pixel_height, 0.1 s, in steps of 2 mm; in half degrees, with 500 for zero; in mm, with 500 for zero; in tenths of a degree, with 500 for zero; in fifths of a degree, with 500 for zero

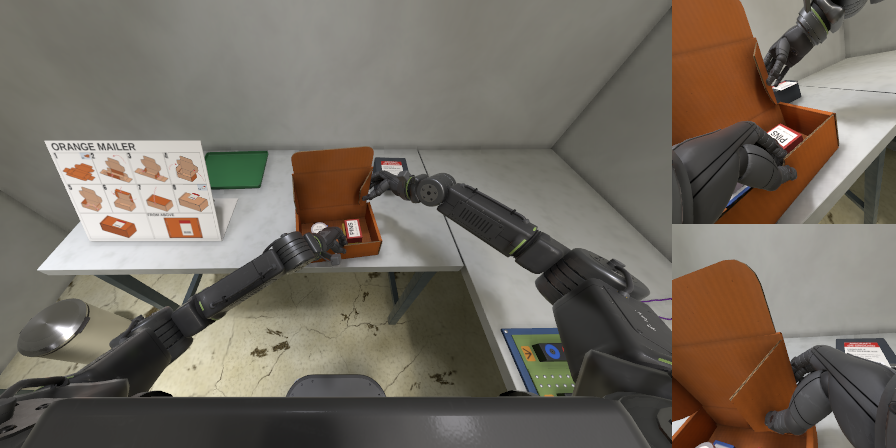R 82 452 480, -81 59 -1, -1 0 100, 33, tips 10 14 104, 18 58 106, 3 61 106, -11 63 102, -23 55 91. L 21 542 337, 43 90 3, -23 14 -96, 0, tips 14 -35 104, 17 -46 105, 4 -42 105, -10 -37 100, -23 -40 92. Base. Head 0 52. Camera 1449, 0 78 62, 100 0 0

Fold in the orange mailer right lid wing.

R363190499500500500486t503513498i499495499m500495499r500498500l500500500 L343248453500500500500t500467480i500521489m500510494r500501500l501500500 B500500500
